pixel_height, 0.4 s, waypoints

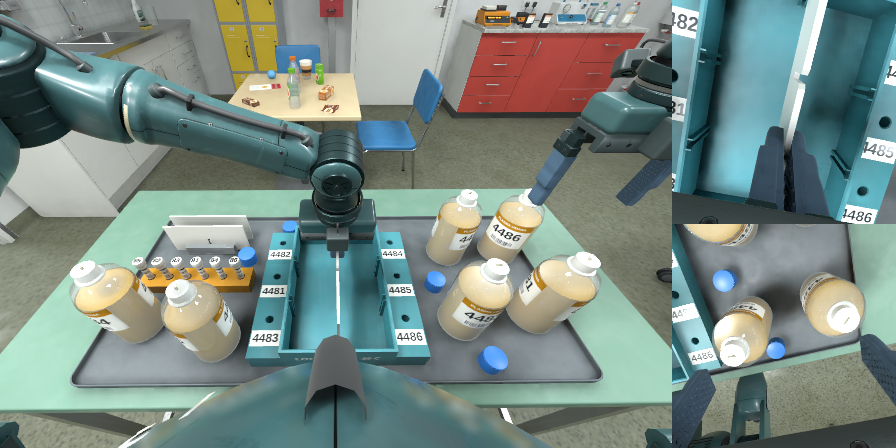R 328 216 272, 0 100 0, 100 0 0, 110. L 2 371 304, 0 98 19, 100 -1 1, 3. Base. Head 0 45. Camera 531, 0 71 71, 100 0 0

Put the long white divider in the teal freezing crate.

R584193315 L336255145500500500497 B500500500
